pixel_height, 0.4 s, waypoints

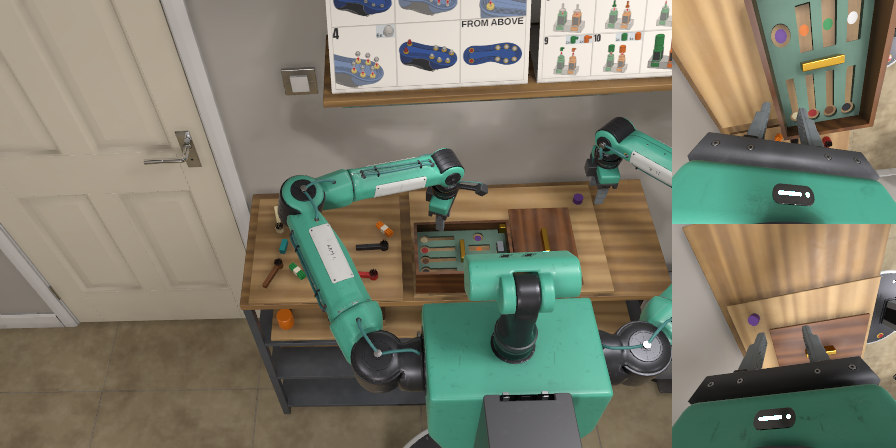R 555 1481 1163, 0 100 0, -3 0 -100, 53. L 150 1495 1107, 0 100 0, -40 0 -91, 40. Base. Camera 1637, -7 80 59, 100 9 0

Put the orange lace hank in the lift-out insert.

R596190156500500500500 L406212130500528500500 B500500500
